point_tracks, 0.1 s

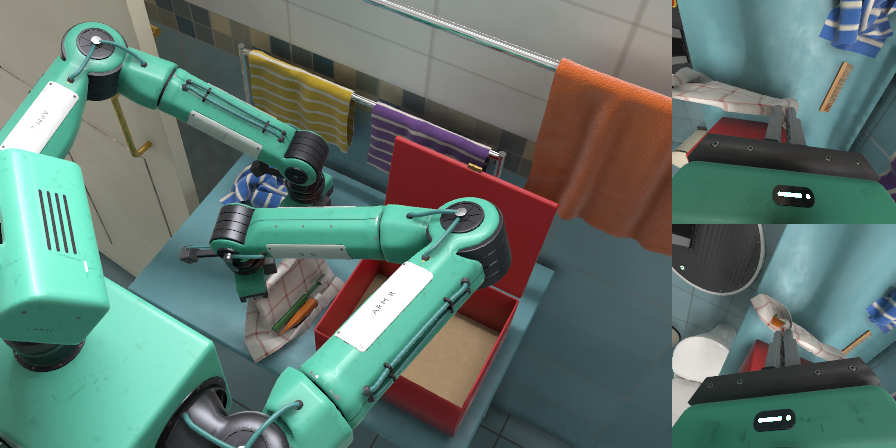R -141 118 1345, 6 50 86, -19 -84 51, 3. L -54 11 1434, 0 59 81, 54 -68 49, 7. Base. Camera 1328, -1 -57 -82
0: (245.2, 257.8, 1.241)
1: (257.3, 294.5, 1.339)
2: (255.6, 283.1, 1.351)
10: (304.6, 189.7, 1.337)
11: (310.6, 223.9, 1.441)
12: (302.6, 233.7, 1.427)
base: (0.000, 0.000, 0.000)

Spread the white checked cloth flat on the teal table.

0: (239.7, 253.5, 1.238)
1: (250.7, 292.6, 1.333)
2: (249.4, 280.4, 1.346)
10: (301.2, 183.7, 1.335)
11: (308.0, 217.7, 1.440)
12: (300.3, 227.4, 1.427)
